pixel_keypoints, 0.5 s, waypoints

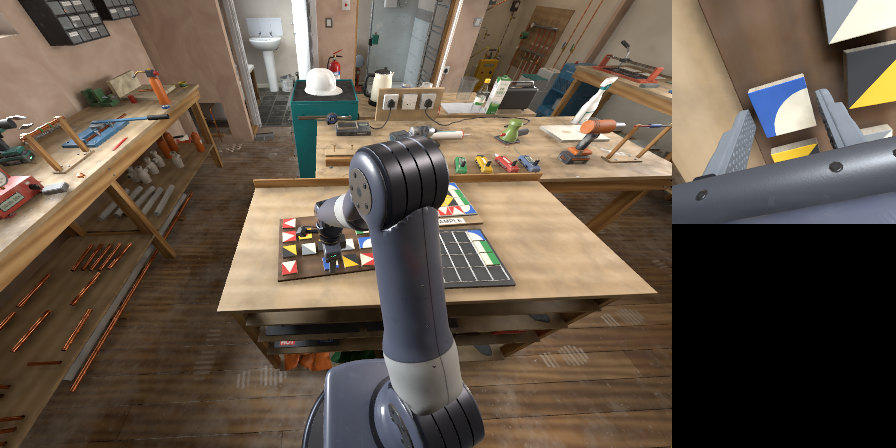R -17 123 771, 0 68 73, -19 -72 67, 58. Base. Camera 674, 0 -69 -72

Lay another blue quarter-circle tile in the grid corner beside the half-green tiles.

R493518497496564504492542490 B500500500
